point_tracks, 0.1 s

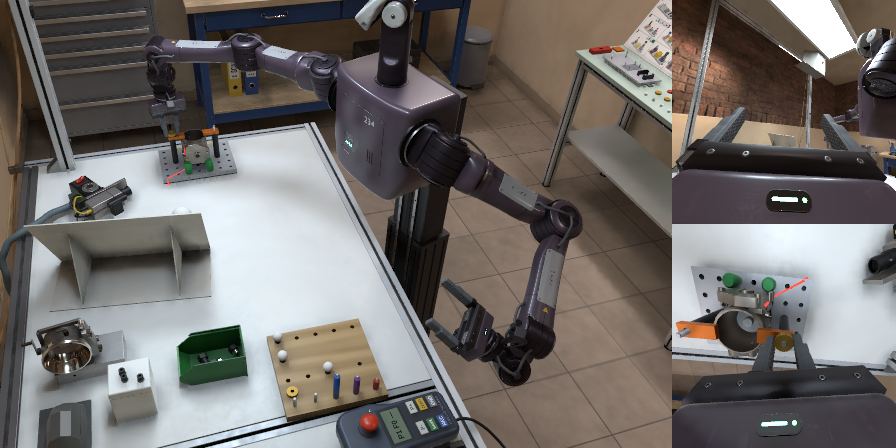R -542 -304 2066, -3 76 65, -88 29 -38, 26. L 215 164 1295, -75 -65 -15, 38 -60 71, 110. Base. Camera 1282, 3 -76 -65
0: (164.9, 98.1, 1.988)
1: (177.0, 128.8, 2.075)
2: (163.2, 132.1, 2.057)
10: (480.9, 339.0, 1.313)
11: (447.4, 281.9, 1.341)
12: (431.1, 325.3, 1.249)
base: (0.000, 0.000, 0.000)

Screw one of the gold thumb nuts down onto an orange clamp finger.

0: (165.0, 98.1, 1.988)
1: (176.2, 129.3, 2.072)
2: (164.3, 131.6, 2.060)
10: (480.9, 338.8, 1.314)
11: (447.5, 281.7, 1.342)
12: (431.2, 325.1, 1.249)
